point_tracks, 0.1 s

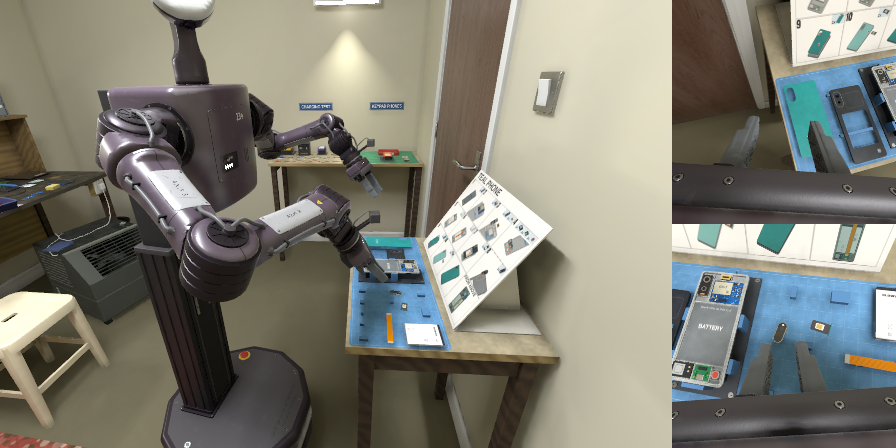R 115 128 824, 63 66 41, 15 41 -90, 23. L 141 -114 1118, 61 79 10, -37 40 -84, 50. Base. Camera 535, -2 -91 -42
0: (351.1, 243.3, 0.775)
1: (377.3, 268.3, 0.843)
2: (381.9, 277.6, 0.805)
10: (354.7, 162.6, 1.105)
11: (372.5, 193.6, 1.088)
12: (377.9, 187.4, 1.147)
base: (0.000, 0.000, 0.000)

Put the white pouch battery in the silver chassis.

0: (357.1, 253.3, 0.734)
1: (384.8, 275.9, 0.811)
2: (391.8, 294.4, 0.742)
10: (354.7, 162.6, 1.105)
11: (372.5, 193.7, 1.089)
12: (377.9, 187.4, 1.147)
